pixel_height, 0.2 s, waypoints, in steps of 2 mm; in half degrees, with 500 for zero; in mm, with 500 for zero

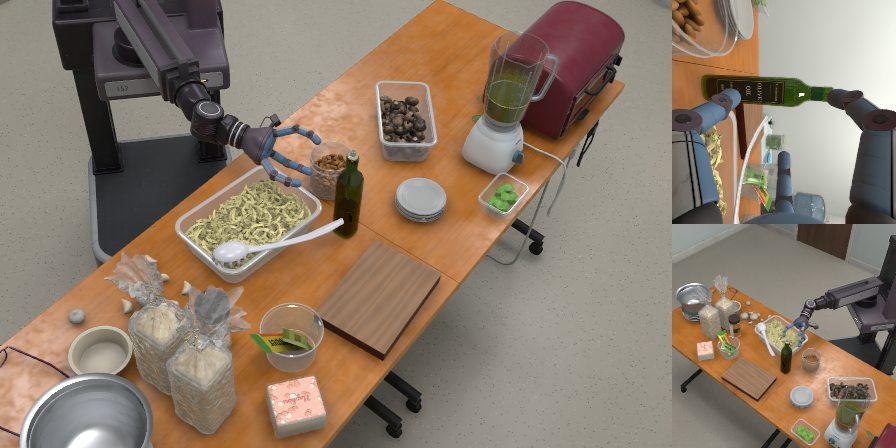R 10 1260 1266, 92 15 -36, -6 -86 -51, 103, tips 0 -60 147, 51 30 147, -52 30 147. Camera 2198, 5 75 65, 100 -6 0

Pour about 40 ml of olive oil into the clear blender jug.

R305166465500500500501t500500500i500500500m500500500
